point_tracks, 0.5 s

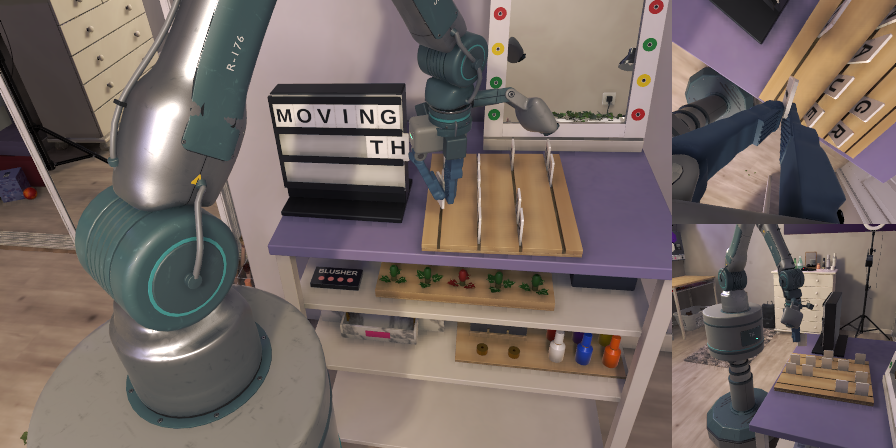R 188 -52 946, 9 76 64, 99 -15 4, 3. Camera 638, -11 -80 -58
0: (447.5, 132.2, 0.869)
1: (438.0, 193.8, 0.946)
2: (451.0, 191.8, 0.947)

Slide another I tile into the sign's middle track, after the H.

0: (456.1, 112.6, 0.873)
1: (446.1, 176.7, 0.946)
2: (455.5, 173.1, 0.953)
